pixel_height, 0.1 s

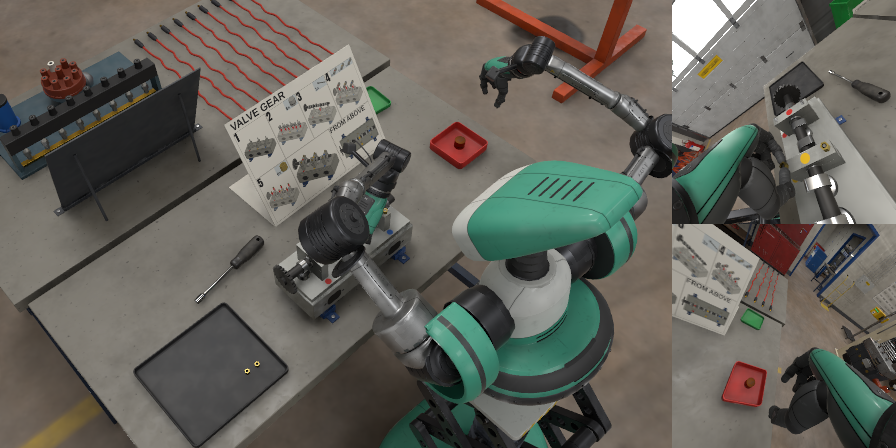R 363 1154 1270, 0 100 0, -43 0 90, 23, tips 15 21 125, 15 73 125, 6 44 74, -10 40 66, -21 39 59. L 21 1250 911, 0 100 0, 64 0 77, 0, tips 18 -36 105, 18 -57 107, 6 -44 71, -10 -40 62, -21 -39 56. Base. Camera 1404, -1 80 61, 100 2 0

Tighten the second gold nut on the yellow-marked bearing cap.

R490095250500500500499t500500500i500500500m500500500r500500500l501500500 L354237155500546500500t500498499i501504498m500500498r500500498l500499499 B500500500
